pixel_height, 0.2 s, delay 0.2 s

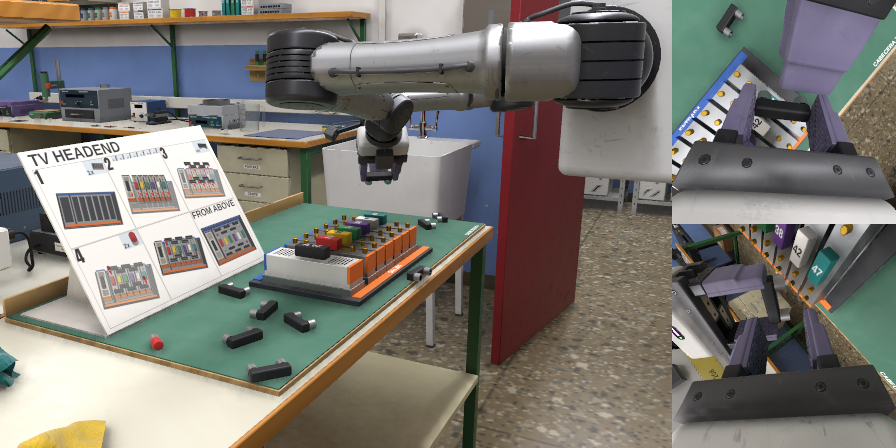R 91 223 1386, 5 66 -75, -8 75 65, 39. L 86 234 1338, -4 78 63, 100 -1 7, 54. Base. Camera 417, 0 25 97, 100 1 0

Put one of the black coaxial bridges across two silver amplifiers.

R392165177512472513500 L371175173488482493490 B500500500
